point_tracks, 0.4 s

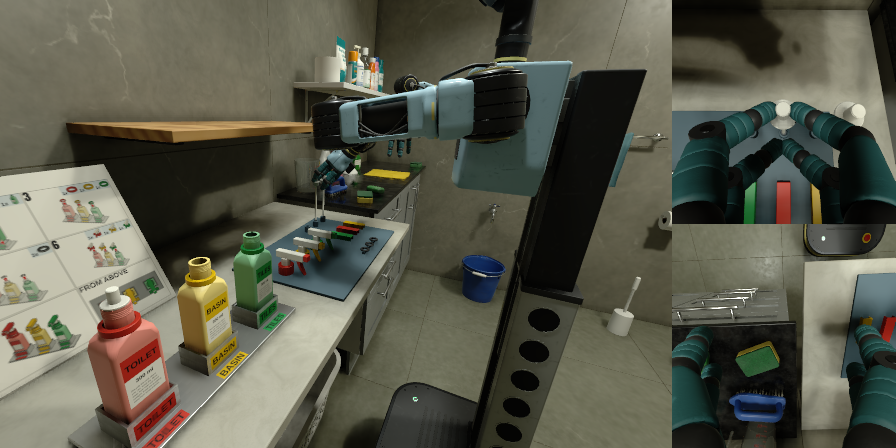R 233 -266 1128, -3 94 33, -43 29 -86, 112, tips 19 -66 131, 19 66 131, -19 66 131, -19 -66 131. L -49 -137 1002, -62 61 49, 40 -29 87, 8, tips 19 11 131, 19 -13 131, -19 -6 131, -19 4 131. Base. Camera 376, 4 -94 -34
0: (402.0, 115.9, 1.088)
1: (402.8, 149.0, 1.185)
2: (393.8, 152.1, 1.072)
3: (0.019, -0.066, 0.131)
4: (0.019, 0.066, 0.131)
5: (-0.019, 0.066, 0.131)
6: (-0.019, -0.066, 0.131)
10: (343.3, 154.7, 0.942)
11: (321.8, 180.3, 1.014)
12: (318.0, 181.8, 0.990)
13: (0.019, 0.011, 0.131)
14: (0.019, -0.013, 0.131)
15: (-0.019, -0.006, 0.131)
16: (-0.019, 0.004, 0.131)
base: (0.000, 0.000, 0.000)

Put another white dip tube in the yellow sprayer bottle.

0: (402.1, 115.9, 1.088)
1: (402.8, 148.9, 1.185)
2: (393.8, 152.1, 1.072)
10: (343.3, 130.5, 0.887)
11: (319.9, 159.5, 0.955)
12: (317.0, 160.3, 0.937)
13: (0.019, 0.002, 0.127)
14: (0.019, 0.001, 0.125)
15: (-0.019, 0.008, 0.124)
16: (-0.019, -0.011, 0.124)
